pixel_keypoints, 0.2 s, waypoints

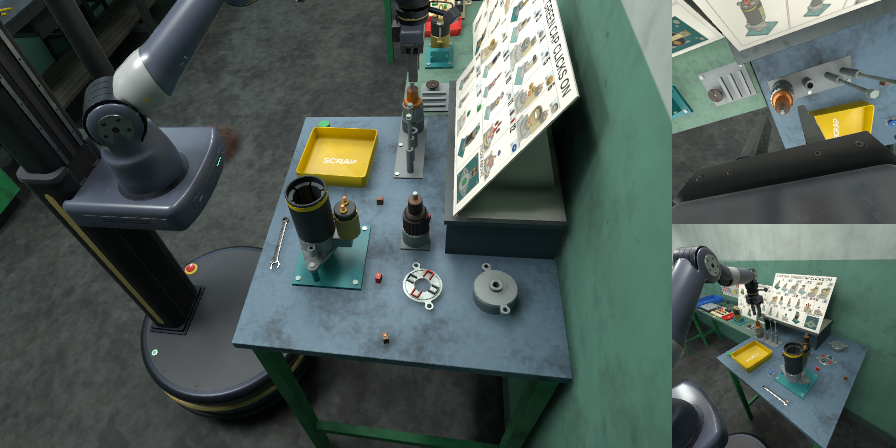R 178 -351 1070, 14 64 76, -17 77 -62, 41. Base. Camera 793, -14 -63 -76

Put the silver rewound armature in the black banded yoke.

R575206517 B500500500
